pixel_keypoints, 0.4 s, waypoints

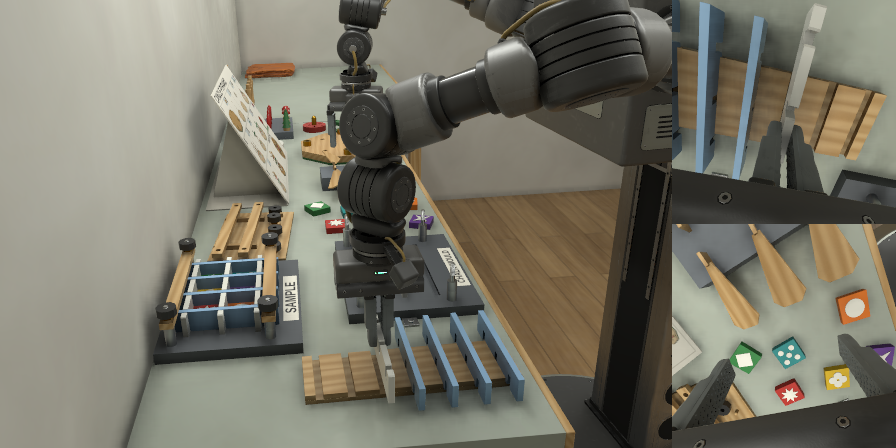R 48 -183 1449, 4 92 39, 98 4 -19, 99. L 58 149 873, 4 92 39, -100 7 -7, 7. Base. Camera 1304, -4 -92 -39

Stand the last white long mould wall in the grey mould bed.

R484346496470429480502421513 L558465578552581574565580573 B500500500
